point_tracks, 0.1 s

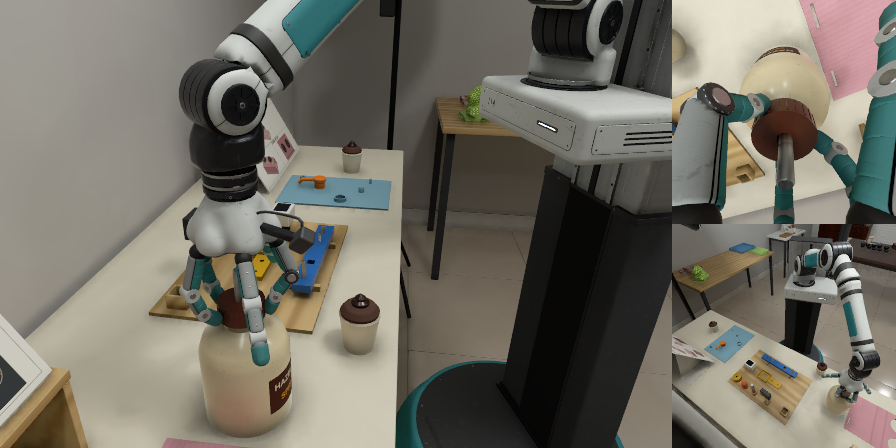R -117 99 613, -1 90 44, -100 1 -5, 51, tips 0 -34 146, 105 -34 136, 20 28 146, -19 27 146, -105 -34 135. Base. Camera 519, 1 -90 -43
0: (232.4, 214.9, 0.561)
1: (269.1, 302.7, 0.615)
2: (210.9, 303.8, 0.611)
3: (0.000, -0.034, 0.146)
4: (0.105, -0.034, 0.136)
5: (0.020, 0.028, 0.146)
6: (-0.019, 0.027, 0.146)
7: (-0.105, -0.034, 0.135)
base: (0.000, 0.000, 0.000)

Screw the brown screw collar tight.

0: (232.8, 216.8, 0.562)
1: (260.3, 310.0, 0.605)
2: (220.7, 299.8, 0.624)
3: (0.000, -0.010, 0.134)
4: (0.099, -0.032, 0.140)
5: (0.007, 0.008, 0.136)
6: (-0.007, 0.009, 0.137)
7: (-0.099, -0.032, 0.140)
